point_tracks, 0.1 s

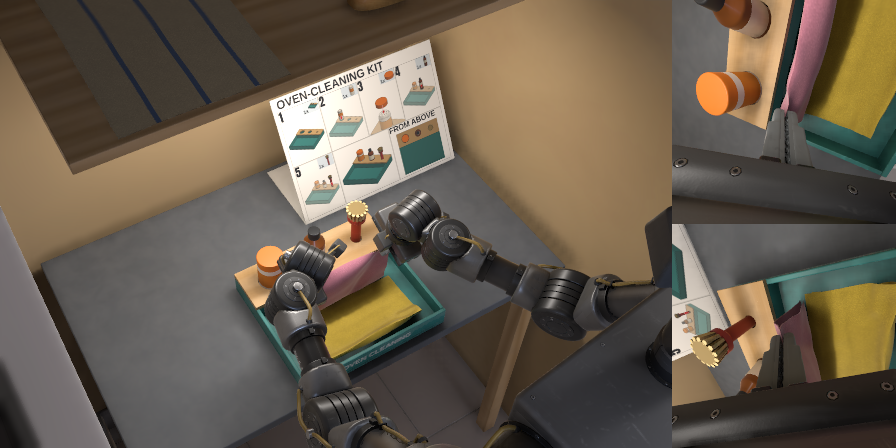R 100 49 1717, -21 31 93, 47 86 -18, 2. L -77 131 1647, -15 27 95, 47 87 -18, 2. Base. Camera 2306, 1 -64 -77
0: (400.2, 229.3, 1.606)
1: (381.1, 242.4, 1.719)
2: (386.3, 251.8, 1.715)
10: (302.4, 276.5, 1.533)
11: (298.2, 294.5, 1.645)
12: (293.1, 284.6, 1.649)
base: (0.000, 0.000, 0.000)

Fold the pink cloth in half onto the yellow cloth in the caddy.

0: (404.8, 242.7, 1.611)
1: (385.7, 255.2, 1.724)
2: (390.3, 263.7, 1.721)
10: (307.2, 291.0, 1.537)
11: (302.5, 307.4, 1.649)
12: (297.9, 298.4, 1.653)
